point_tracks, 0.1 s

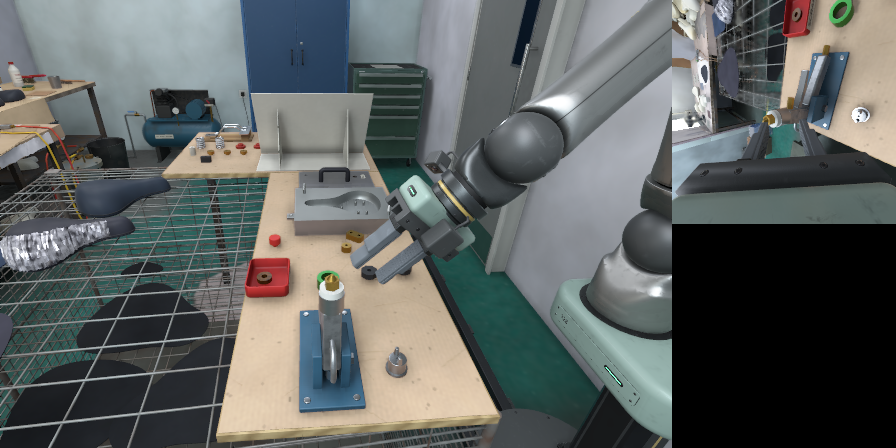R 49 55 482, -71 62 34, 68 47 56, 42. Base. Camera 494, 2 -87 -49
0: (446.1, 206.7, 0.442)
1: (356.8, 254.8, 0.465)
2: (386.5, 274.0, 0.500)
base: (0.000, 0.000, 0.000)

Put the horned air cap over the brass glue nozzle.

0: (459.9, 231.7, 0.464)
1: (376.4, 282.4, 0.476)
2: (394.0, 283.7, 0.529)
